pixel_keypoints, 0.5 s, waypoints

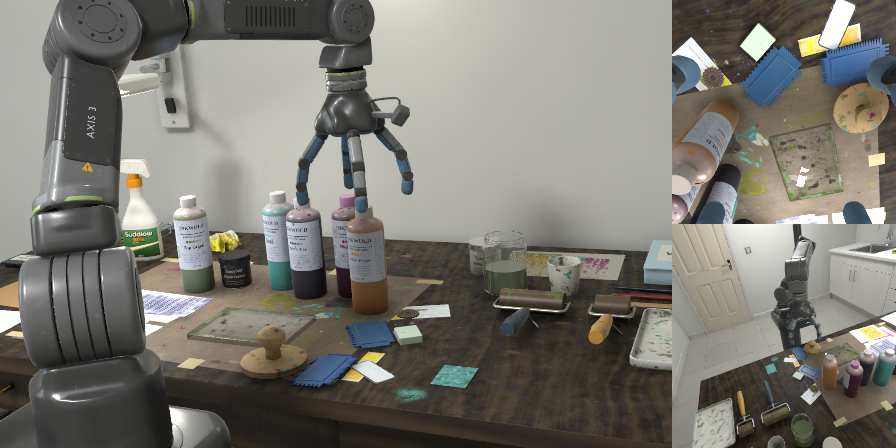R 28 -49 1302, 8 96 26, -99 10 -7, 139, tips 0 -78 147, 77 0 147, 0 77 147, -77 0 147. Camera 532, -8 -96 -26

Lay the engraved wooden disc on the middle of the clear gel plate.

R578380548622486546542499548t500514500i479500500m500479500r521500500
